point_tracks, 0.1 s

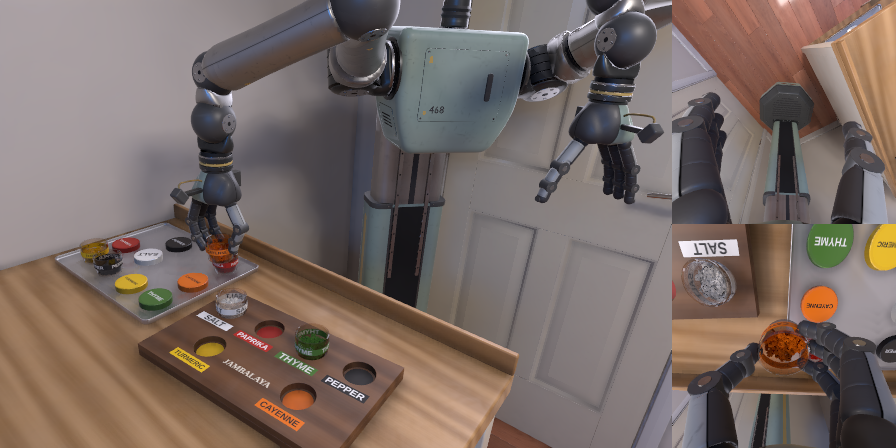R -225 34 886, -5 92 39, -86 -25 46, 47, tips 0 -33 145, 23 23 146, 0 32 147, -23 21 147. L 410 -53 756, -5 92 39, -97 5 -23, 126, tips 0 76 145, 23 -74 147, 0 -74 147, -23 -74 147. Base. Camera 502, 5 -92 -39
0: (216.1, 181.7, 0.838)
1: (232.3, 245.1, 0.870)
2: (206.6, 236.0, 0.901)
3: (0.000, -0.033, 0.145)
4: (0.023, 0.023, 0.146)
5: (0.000, 0.032, 0.147)
6: (-0.023, 0.021, 0.147)
10: (602.1, 117.9, 0.709)
11: (544.0, 192.4, 0.739)
12: (618.3, 189.3, 0.773)
13: (0.000, 0.076, 0.145)
14: (0.023, -0.074, 0.147)
15: (0.000, -0.074, 0.147)
16: (-0.023, -0.074, 0.147)
base: (0.000, 0.000, 0.000)

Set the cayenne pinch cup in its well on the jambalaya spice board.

0: (226.0, 191.4, 0.796)
1: (240.7, 256.0, 0.833)
2: (216.7, 249.7, 0.851)
3: (0.000, -0.021, 0.142)
4: (0.023, 0.017, 0.145)
5: (0.000, 0.026, 0.146)
6: (-0.023, 0.015, 0.145)
10: (602.3, 118.0, 0.709)
11: (544.1, 192.3, 0.739)
12: (618.4, 189.5, 0.773)
base: (0.000, 0.000, 0.001)
